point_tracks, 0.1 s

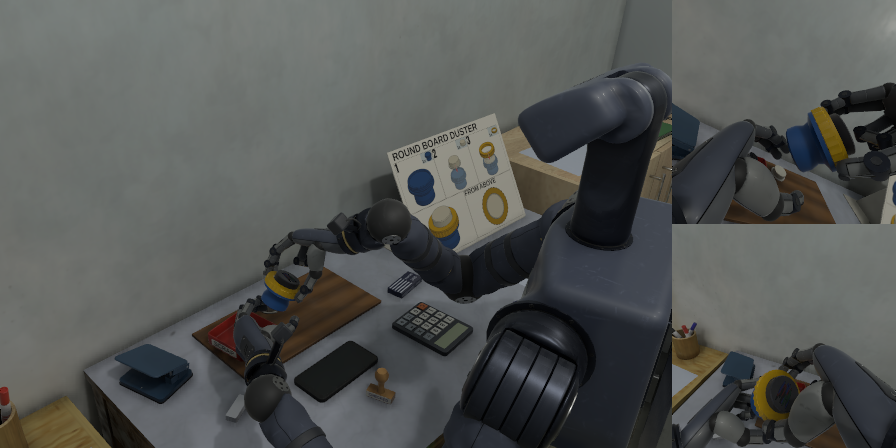R -87 102 1164, -48 84 25, -67 -54 51, 61, tips 15 9 124, 24 85 126, 6 84 125, -10 43 56, -22 42 51. L -107 163 1215, 43 -26 86, 86 40 -31, 50, tips 15 -14 124, 24 -79 125, 6 -79 125, -9 -40 66, -22 -39 60. Camera 1678, 1 -86 -50
0: (318.1, 223.6, 1.134)
1: (300.2, 294.7, 1.144)
2: (271.0, 267.8, 1.185)
3: (0.015, 0.009, 0.124)
4: (0.024, 0.085, 0.126)
5: (0.006, 0.084, 0.125)
6: (-0.010, 0.043, 0.056)
7: (-0.022, 0.042, 0.051)
10: (240.4, 338.9, 1.111)
11: (292.8, 320.5, 1.204)
12: (260.9, 303.5, 1.226)
13: (0.015, -0.014, 0.124)
14: (0.024, -0.079, 0.125)
15: (0.006, -0.079, 0.125)
16: (-0.009, -0.040, 0.066)
17: (-0.022, -0.039, 0.060)

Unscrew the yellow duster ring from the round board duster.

0: (314.9, 227.4, 1.126)
1: (292.7, 296.4, 1.136)
2: (271.7, 274.3, 1.175)
3: (0.017, 0.040, 0.119)
4: (0.023, 0.069, 0.125)
5: (0.006, 0.068, 0.122)
6: (-0.010, 0.042, 0.056)
7: (-0.021, 0.041, 0.051)
10: (240.6, 338.4, 1.112)
11: (293.0, 320.2, 1.205)
12: (261.2, 303.2, 1.226)
16: (-0.010, -0.040, 0.065)
17: (-0.021, -0.039, 0.060)
